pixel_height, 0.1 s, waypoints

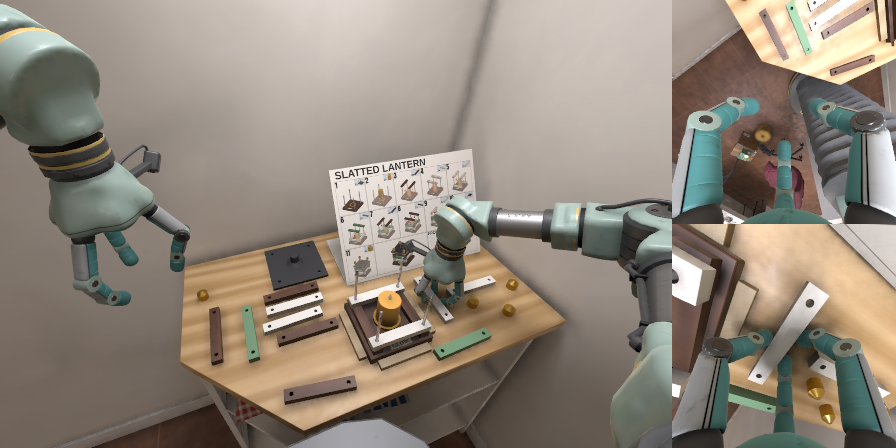R 245 587 466, 0 100 0, 94 0 34, 29, tips 0 -23 146, 19 12 146, -18 12 146. L -256 287 270, 0 100 0, 93 0 36, 63, tips 0 40 147, 35 -20 147, -34 -20 147. Base. Camera 603, 0 61 79, 100 0 0

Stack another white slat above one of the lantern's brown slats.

R437285054500500500483t500507498i496495498m504495498 L141270316500500500501t500501500i500500500m500500500 B500500500
